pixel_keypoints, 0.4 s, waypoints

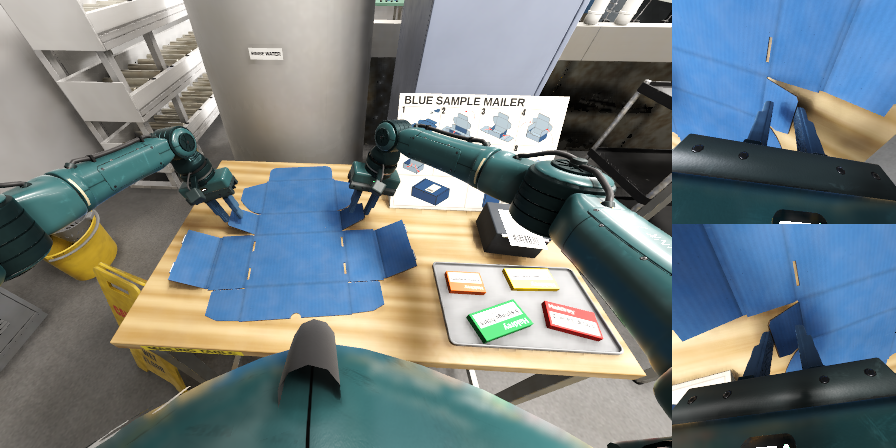R 62 -41 688, -27 67 69, -96 -14 -23, 31. L -263 -23 674, 26 65 72, -96 22 15, 29. Base. Head -4 47. Camera 1334, 0 -68 -73

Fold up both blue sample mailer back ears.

R541413486523471481507464475 L364424485395480482408472476 B500500500 E501500
